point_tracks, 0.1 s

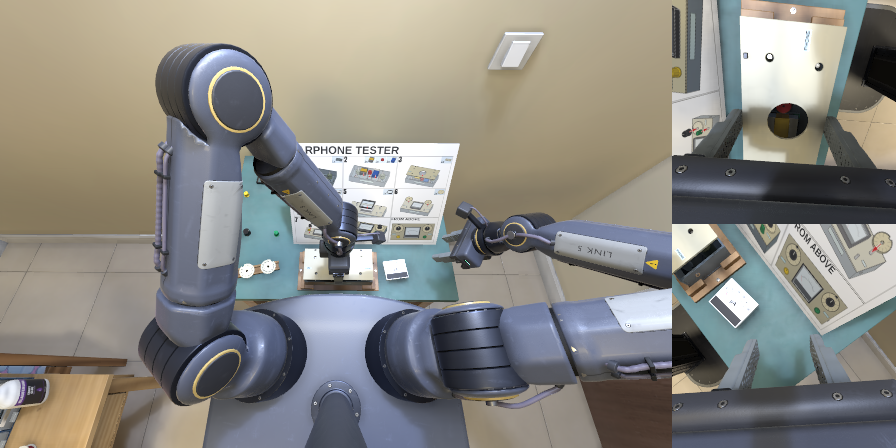R 271 61 719, -35 21 91, 55 -75 38, 53. L 6 102 747, -1 46 89, 0 89 -46, 85. Base. Head 0 63. Camera 1563, 0 -45 -89
0: (481.1, 239.8, 0.609)
1: (436.2, 258.5, 0.705)
2: (447.8, 236.1, 0.733)
10: (338.2, 243.8, 0.640)
11: (337.4, 281.3, 0.723)
12: (337.4, 243.2, 0.771)
base: (0.000, 0.000, 0.000)
head: (0.000, 1.099)

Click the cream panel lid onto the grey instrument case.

0: (481.1, 239.9, 0.610)
1: (436.1, 258.5, 0.705)
2: (447.8, 236.1, 0.733)
10: (338.5, 243.7, 0.642)
11: (337.7, 279.2, 0.727)
12: (337.7, 244.9, 0.770)
